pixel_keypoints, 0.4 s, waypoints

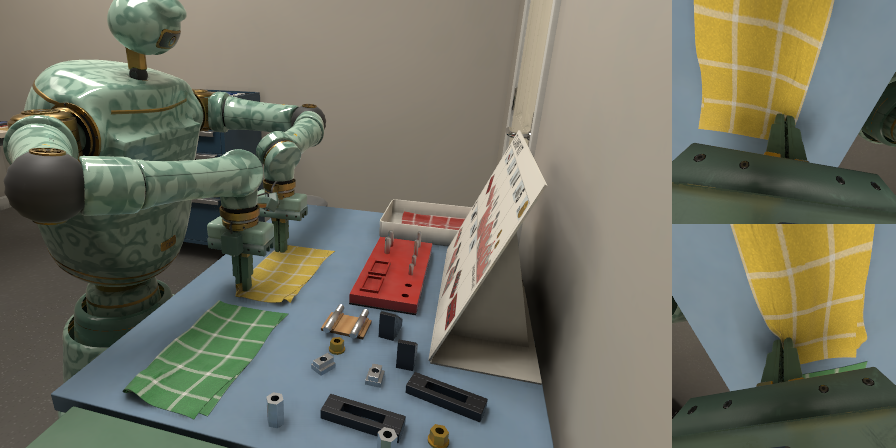R -173 111 869, -3 93 36, 96 12 -25, 3. L -123 49 1034, -2 94 35, -96 -12 26, 2. Base. Camera 430, 2 -93 -36

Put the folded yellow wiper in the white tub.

R407501498403588499417591497 L445458500444533499450534501 B500500500
